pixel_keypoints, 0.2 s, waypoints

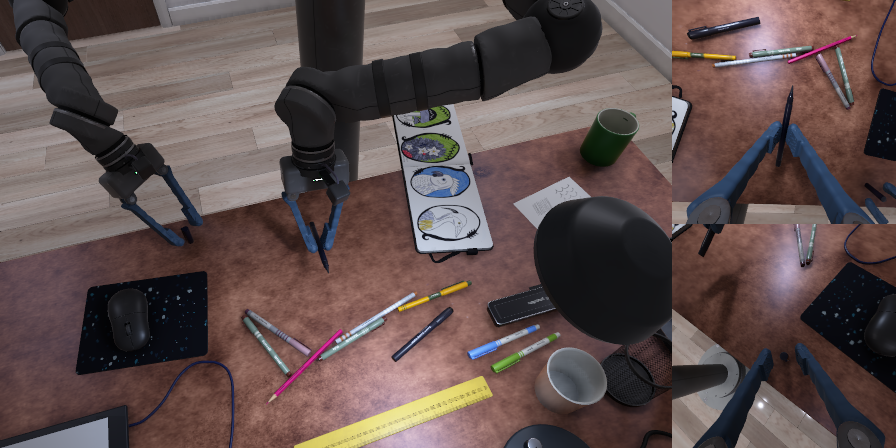R -280 9 898, 46 71 54, -52 70 -49, 36. L -29 29 830, 3 79 62, -97 17 -17, 8. Camera 772, -1 -58 -82

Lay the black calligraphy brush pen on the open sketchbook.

R307436507353503497345515516 L478436500476525501488522499
